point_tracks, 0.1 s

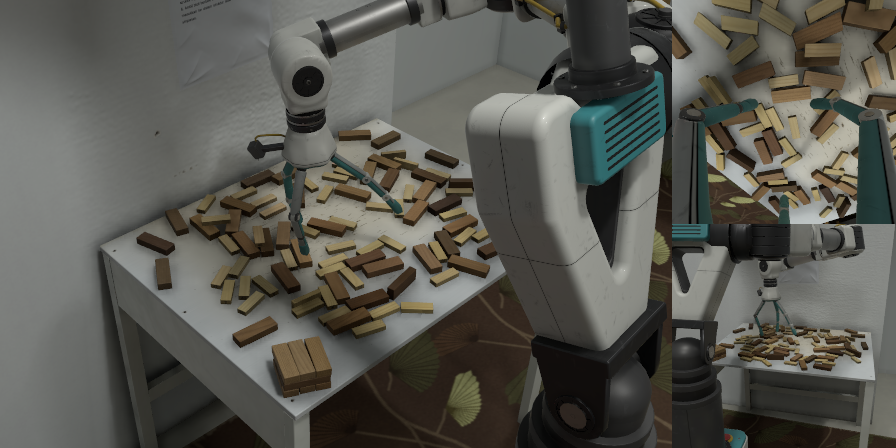R -32 11 1385, 6 80 59, 36 -57 74, 145, tips 0 -49 200, 43 25 200, -119 69 177. Base. Camera 881, 1 -81 -59
0: (310.0, 168.9, 1.314)
1: (296.0, 259.6, 1.324)
2: (333.7, 202.3, 1.446)
3: (0.000, -0.049, 0.200)
4: (0.043, 0.025, 0.200)
5: (-0.119, 0.069, 0.177)
base: (0.000, 0.000, 0.000)

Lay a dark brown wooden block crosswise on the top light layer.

0: (306.3, 141.4, 1.394)
1: (290.9, 226.7, 1.404)
2: (331.3, 176.2, 1.523)
4: (0.043, 0.024, 0.200)
